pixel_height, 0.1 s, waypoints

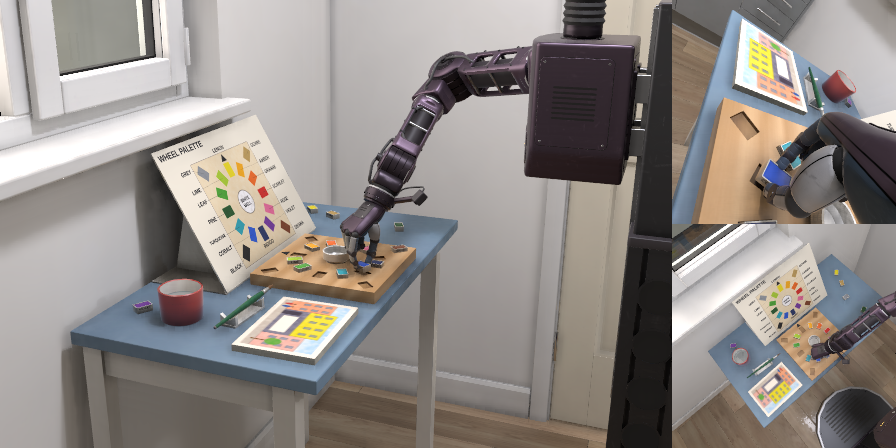R 49 576 1502, 0 100 0, -80 0 -61, 7, tips 13 26 104, 14 54 105, 6 37 53, -9 35 47, -18 35 43. Base. Camera 623, 0 31 95, 100 1 0

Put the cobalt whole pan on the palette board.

R362265038501503500493t501510497i501490497m500500500r500500500l501499501 B500501500
